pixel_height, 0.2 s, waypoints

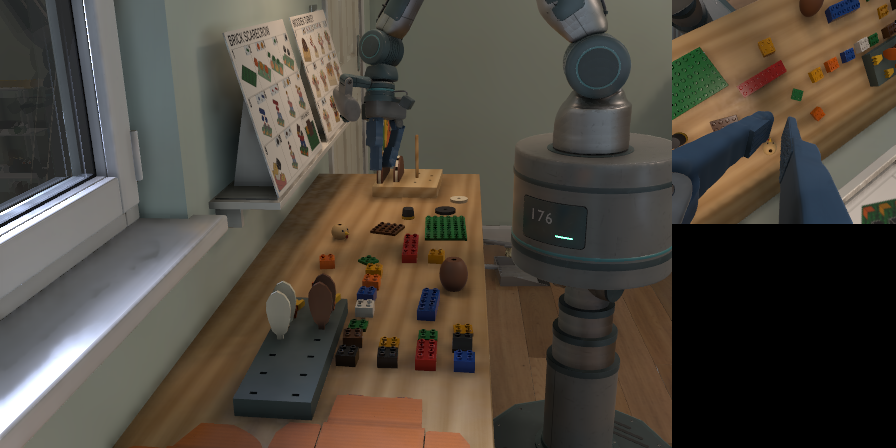R 76 380 1551, -6 96 -28, -82 -21 -54, 15. Base. Camera 569, -1 31 95, 100 4 0

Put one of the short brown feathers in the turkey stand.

R366180182509478504499 B500500500
